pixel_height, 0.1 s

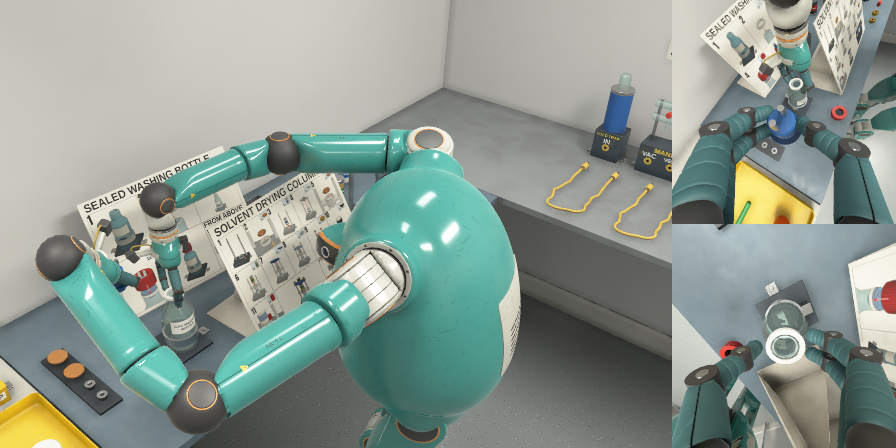R -352 986 1209, 1 100 0, -43 1 90, 47, tips 0 -33 145, 12 32 147, -12 32 146. L -402 806 1035, 5 69 72, 95 19 -25, 22, tips 0 20 145, 12 -19 146, -12 -19 146. Base. Camera 1145, 0 56 83, 100 0 0

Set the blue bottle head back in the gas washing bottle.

R173288168500500500502t500498500i500502500m500502500 L115274340500500500485t500490497i500509497m500508498 B500500500
